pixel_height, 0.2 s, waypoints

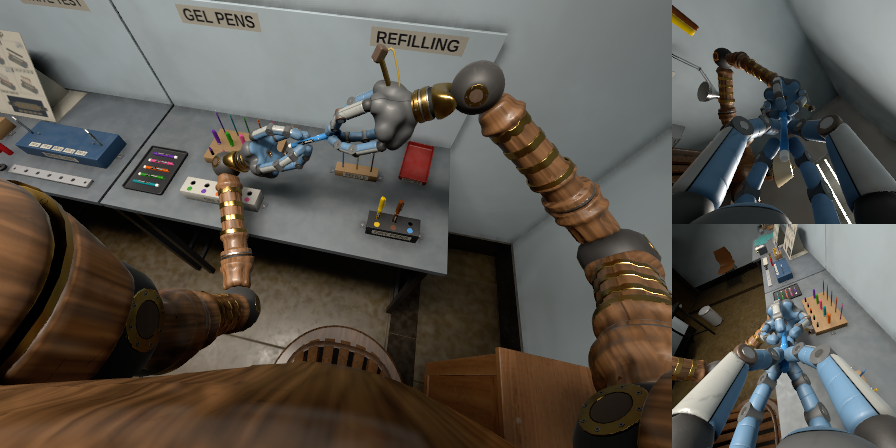R -2 432 471, -84 50 18, 53 78 31, 6, tips 0 -12 178, 13 0 178, 0 14 178, -13 1 178. L -85 481 489, 85 -50 -19, 22 1 97, 22, tips 0 21 179, 20 0 179, 0 -21 179, -20 0 179. Camera 772, 0 88 48, 100 0 0

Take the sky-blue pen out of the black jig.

R328134332501500501494t500522485i468501476m500466475r533499475 L300142292500500500501t500500500i500500500m500500500r500500500
